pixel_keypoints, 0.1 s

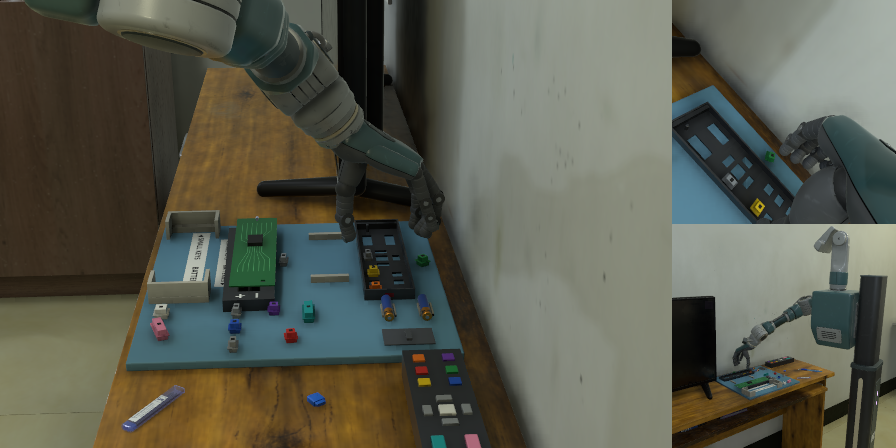R 54 2 1133, 2 92 40, 95 -14 28, 67, tips 15 6 124, 21 88 125, 4 88 125, -12 88 122, -28 90 109. Base. Camera 516, -1 -92 -39

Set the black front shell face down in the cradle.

R549360497512512505584507489t500499500i500500500m500500500r500500500l500500500 B500500500
